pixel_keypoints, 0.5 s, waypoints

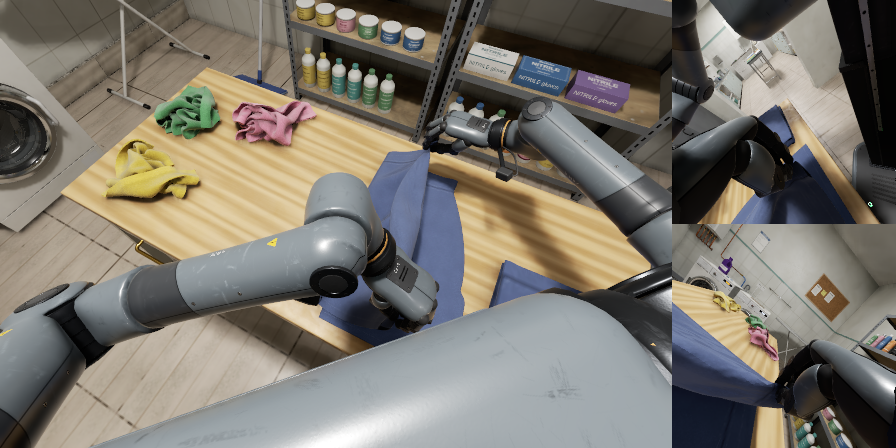R 230 -181 754, -36 19 91, -74 -65 -15, 0, tips 17 44 121, 25 60 125, 6 60 125, -13 53 121. L 91 139 487, 1 51 86, -89 -38 24, 0, tips 18 -44 120, 25 -59 125, 6 -58 124, -13 -53 121. Base. Head -18 60. Camera 1483, 0 -50 -87

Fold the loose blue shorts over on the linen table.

R649374522610408517605399516t503520490i499483493m500490496r500500500 L611644554583667543595675543t502482492i499517493m500508497r500500500 B500500500
